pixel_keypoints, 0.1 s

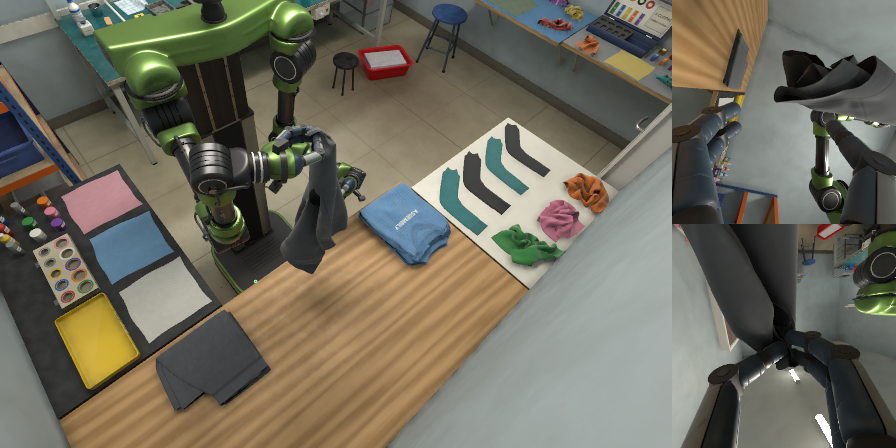R -47 -185 789, 54 -55 64, -82 -51 26, 0, tips 0 -6 142, 12 11 146, -12 10 146. L -14 -67 1365, -52 69 -50, 30 -40 -86, 94, tips 0 56 146, 12 -55 147, -12 -55 146. Base. Camera 2160, 7 -54 -84

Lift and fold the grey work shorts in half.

R440406492480372492472366492t500516492i500484492m500484492 L512448498500466493487483499t500500500i500498500m500500500
